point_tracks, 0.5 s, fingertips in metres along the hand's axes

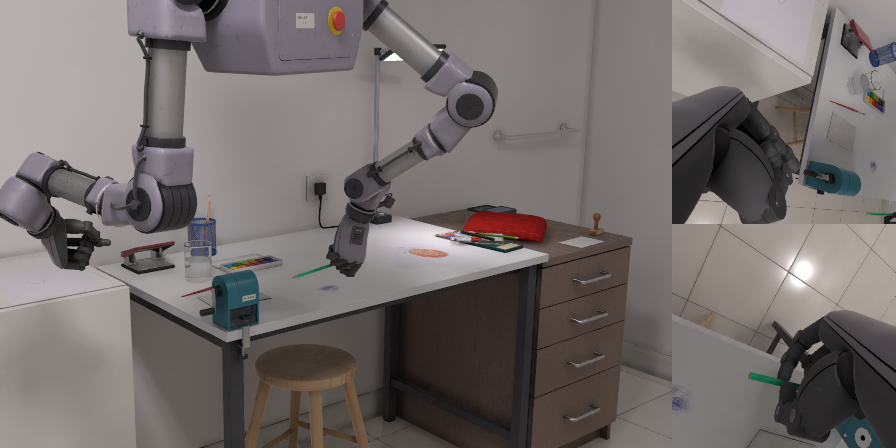R 0 88 2067, -53 42 73, 13 90 -42, 0, tips 14 44 107, 22 57 110, 5 45 64, -12 43 57, -28 40 52. L -454 40 1757, 84 16 52, 51 -55 -66, 0, tips 21 -44 80, 20 -47 125, 5 -44 74, -11 -40 67, -27 -38 59. Base. Camera 660, 1 -97 -22
0: (364.1, 239.8, 1.979)
1: (334.6, 257.2, 2.072)
2: (335.8, 265.1, 2.063)
3 thumb: (0.014, 0.044, 0.107)
4 index: (0.022, 0.057, 0.110)
5 middle: (0.005, 0.045, 0.064)
6 ring: (-0.012, 0.043, 0.057)
7 little: (-0.028, 0.040, 0.052)
10: (42.1, 234.0, 1.695)
11: (105.6, 240.6, 1.750)
12: (102.1, 246.1, 1.764)
13 thumb: (0.021, -0.044, 0.080)
14 index: (0.020, -0.047, 0.125)
15 middle: (0.005, -0.044, 0.074)
16 ring: (-0.011, -0.040, 0.067)
17 little: (-0.027, -0.038, 0.059)
base: (0.000, 0.000, 0.000)

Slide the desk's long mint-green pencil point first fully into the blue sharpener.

0: (364.4, 239.8, 1.979)
1: (335.0, 257.2, 2.072)
2: (336.2, 265.1, 2.063)
3 thumb: (0.018, 0.058, 0.098)
4 index: (0.021, 0.042, 0.100)
10: (42.7, 234.1, 1.695)
11: (106.1, 240.7, 1.751)
12: (102.6, 246.2, 1.764)
14 index: (0.021, -0.047, 0.125)
15 middle: (0.005, -0.043, 0.075)
16 ring: (-0.011, -0.040, 0.066)
base: (0.005, 0.024, -0.017)
